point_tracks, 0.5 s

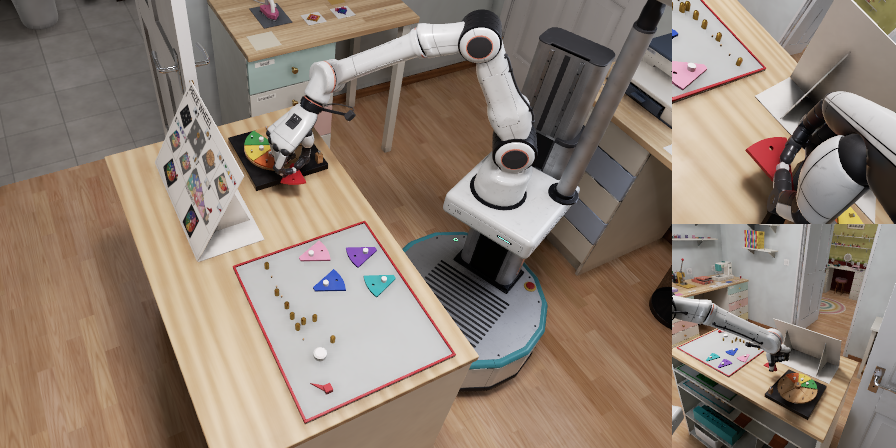R -127 -151 1695, -8 67 74, -72 47 -51, 1, tips 24 50 154, 26 79 156, 9 64 89, -14 61 79, -31 59 72. Base. Camera 1267, 5 -66 -75
0: (292.4, 138.7, 1.607)
1: (293.8, 169.5, 1.700)
2: (288.4, 172.4, 1.690)
3: (0.024, 0.050, 0.154)
4: (0.026, 0.079, 0.156)
5: (0.009, 0.064, 0.089)
6: (-0.014, 0.061, 0.079)
7: (-0.031, 0.059, 0.072)
base: (0.000, 0.000, 0.000)

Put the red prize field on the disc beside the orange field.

0: (282.5, 117.6, 1.671)
1: (283.9, 148.0, 1.765)
2: (280.6, 151.7, 1.752)
3: (0.025, 0.060, 0.150)
4: (0.028, 0.070, 0.151)
5: (0.009, 0.063, 0.089)
6: (-0.015, 0.061, 0.079)
7: (-0.030, 0.059, 0.072)
